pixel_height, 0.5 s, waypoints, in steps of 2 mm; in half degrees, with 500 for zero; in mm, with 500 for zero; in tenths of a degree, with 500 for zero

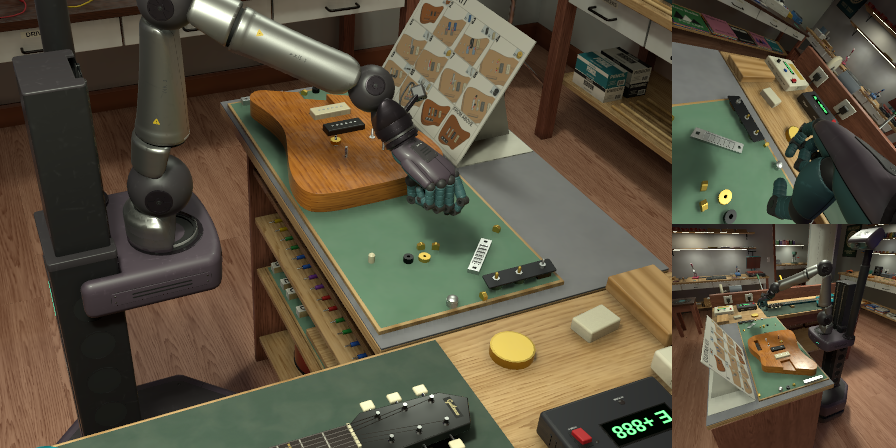R 188 836 1208, 8 99 -7, 80 -11 -59, 17, tips 17 24 107, 17 69 108, 6 43 74, -10 40 66, -21 39 59. Base. Camera 1831, 1 58 81, 100 -2 0

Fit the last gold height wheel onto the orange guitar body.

R427204495508503509501t500500500i500500500m500500500r500500500l501500499 B500500500
